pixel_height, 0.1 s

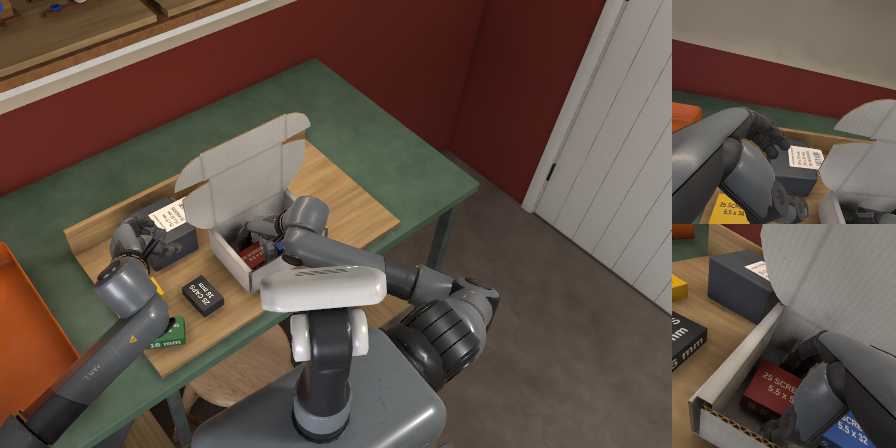R -108 1134 870, -16 98 -13, -65 0 76, 61, tips 17 9 124, 27 85 125, 6 87 124, -13 40 66. L -274 953 767, 44 65 62, 82 0 -58, 59, tips 16 -9 123, 27 -84 125, 6 -85 125, -13 -40 67. Base. Camera 1167, 5 76 65, 100 -6 0

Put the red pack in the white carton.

R255251049499500500501t500499500i500500500m500502500r500500500 L158244202497509505508t500505500i500495500m500495500r500500500 B500500500
